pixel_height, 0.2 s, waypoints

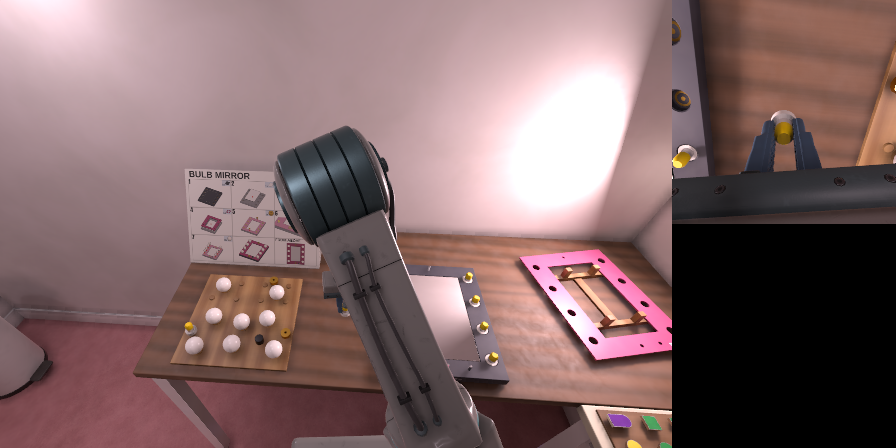R 24 692 459, -1 100 0, -99 -1 -11, 17. Base. Camera 782, 0 67 75, 100 0 0

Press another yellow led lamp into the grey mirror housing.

R384307092500500498483
